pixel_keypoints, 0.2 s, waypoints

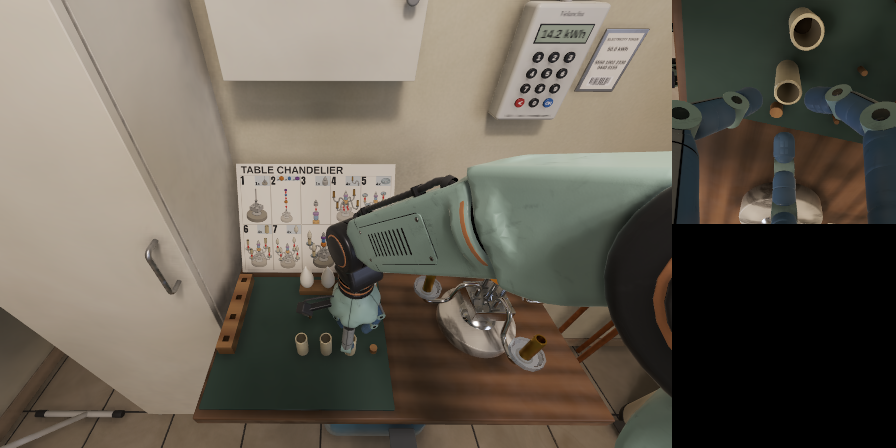R 34 215 570, 0 76 65, 26 -63 73, 37, tips 0 -27 146, 23 13 147, -23 14 147. Base. Head 0 41. Camera 636, 0 -75 -66

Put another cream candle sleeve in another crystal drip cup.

R517607512511676515517642507t500500501i500500500m500500500 B500500500
